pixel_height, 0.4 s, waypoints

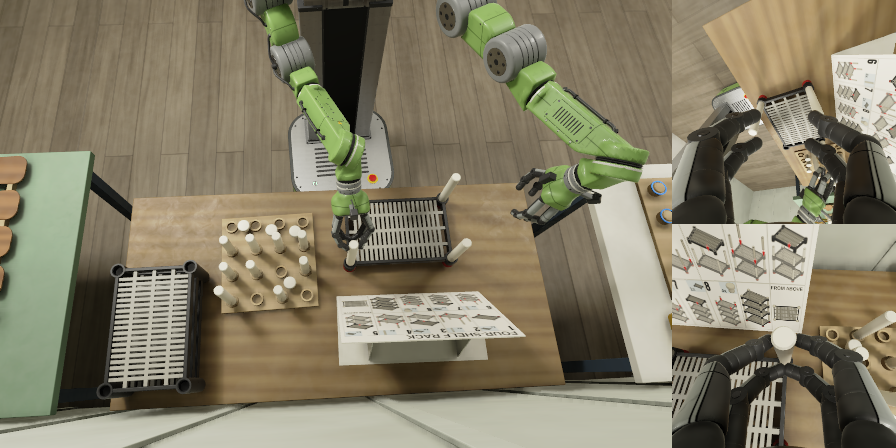R 64 1069 330, 9 75 -65, -99 0 -14, 19, tips 18 -17 146, 18 18 146, -18 6 143, -18 -5 143. L 468 939 391, -26 96 8, -31 0 -95, 52, tips 18 34 147, 18 -34 146, -18 -34 146, -18 34 146. Base. Camera 1266, 2 94 33, 100 -2 0

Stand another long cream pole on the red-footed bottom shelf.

R351242190500500500485t500518492i500474488m500486493r500514492 L524201327500500500501t500500500i500500500m500500500r500500500 B500500500
